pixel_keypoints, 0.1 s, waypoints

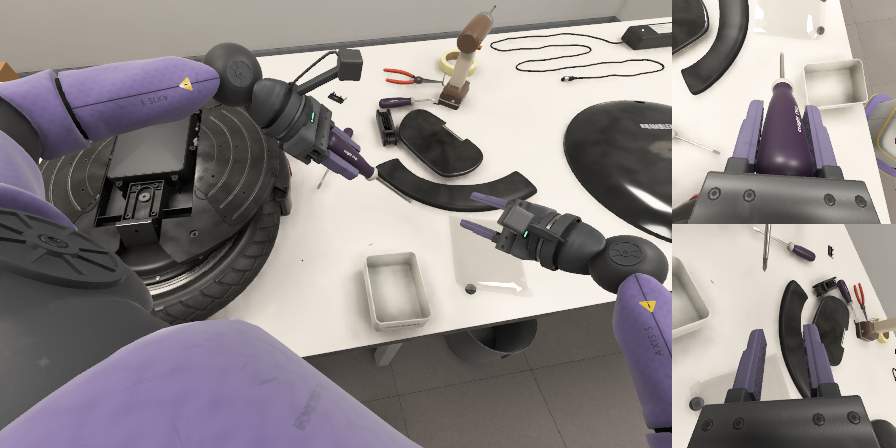R 200 -17 486, -58 -34 74, 29 -94 -21, 30. L 19 -89 464, 73 40 55, -10 86 -49, 32. Camera 570, 0 -54 -84

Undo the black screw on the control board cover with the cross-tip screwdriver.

R727528500631505500644456501 L360186352422344407433328372
